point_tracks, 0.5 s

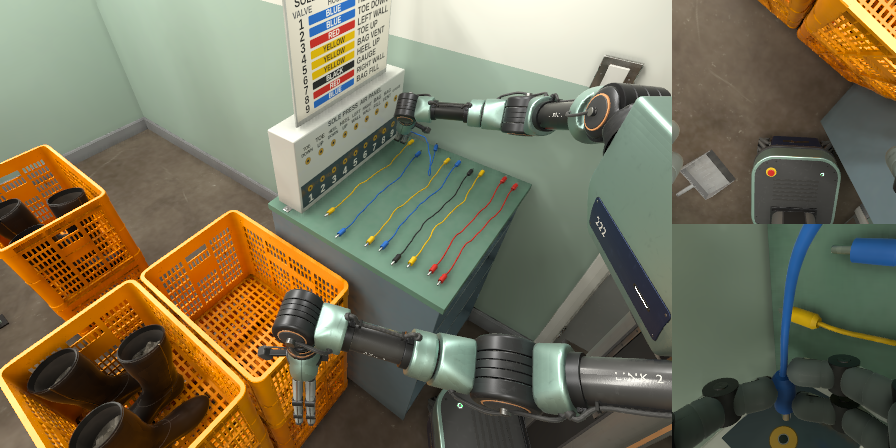R 251 -333 1359, 17 4 98, -45 89 4, 6, tips 0 -12 130, 12 10 132, -12 12 132. L -53 311 768, 2 70 72, 6 -72 69, 126, tips 0 75 145, 12 -74 147, -12 -74 147. Base. Camera 823, -2 -69 -72
0: (406.2, 118.8, 1.241)
1: (407.5, 125.8, 1.359)
2: (404.1, 132.5, 1.360)
3: (0.000, -0.012, 0.130)
4: (0.012, 0.010, 0.132)
5: (-0.012, 0.012, 0.132)
10: (303.7, 350.9, 0.682)
11: (312.3, 344.1, 0.819)
12: (304.0, 417.1, 0.718)
13: (0.000, 0.075, 0.145)
14: (0.012, -0.074, 0.147)
15: (-0.012, -0.074, 0.147)
base: (0.000, 0.000, 0.000)

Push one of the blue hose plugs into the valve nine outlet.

0: (401.9, 116.5, 1.244)
1: (402.9, 124.0, 1.362)
2: (400.1, 129.0, 1.363)
3: (0.000, 0.003, 0.120)
4: (0.012, -0.002, 0.124)
5: (-0.012, -0.004, 0.123)
10: (303.8, 351.0, 0.682)
11: (312.4, 344.2, 0.819)
12: (304.1, 417.2, 0.718)
